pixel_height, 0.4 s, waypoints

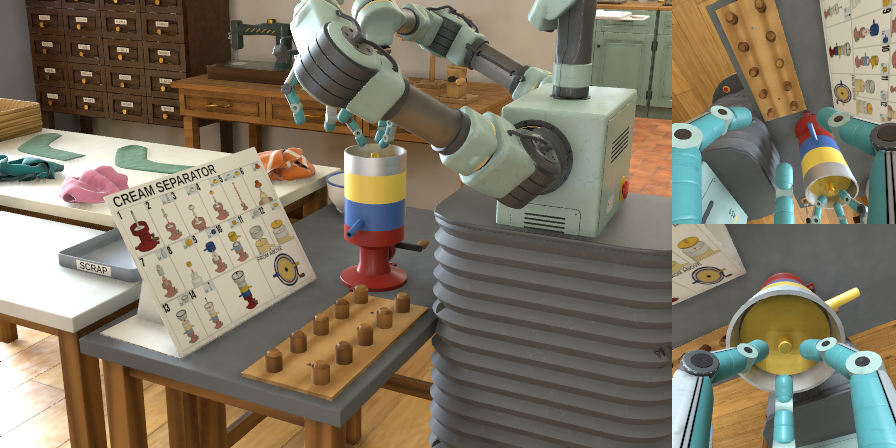R 75 385 1688, 0 100 0, 99 0 13, 33, tips 0 -25 147, 22 13 147, -21 12 146. L -21 293 1446, 0 100 0, -96 0 29, 67, tips 0 42 146, 36 -21 146, -36 -21 147. Base. Camera 675, 0 32 95, 100 0 0

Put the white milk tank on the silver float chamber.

R374136294500500500505t500495501i504502501m496502501 L323117382500500500501t500500500i500500500m500499500 B500500500
